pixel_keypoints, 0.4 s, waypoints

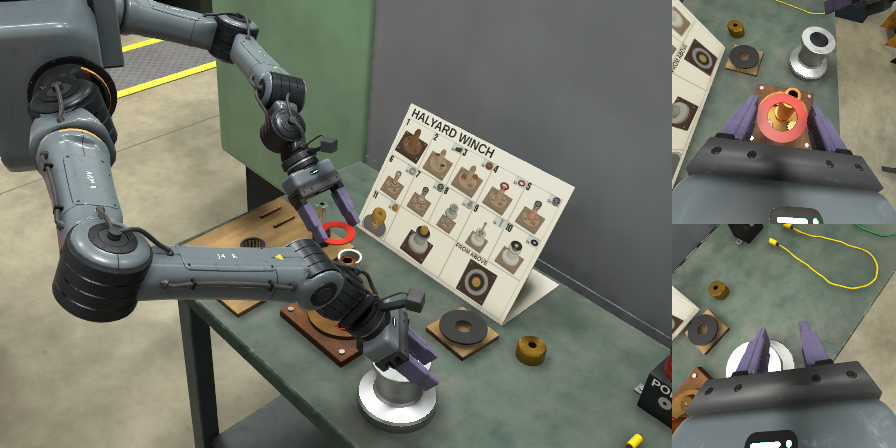R 141 224 1204, 68 61 40, -6 59 -80, 43. L 1 7 1435, 49 87 -7, -75 37 -55, 69. Base. Camera 1050, 3 -80 -60

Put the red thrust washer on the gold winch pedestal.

R538649500588691500590736500 L480449479495547480527522477 B500500500
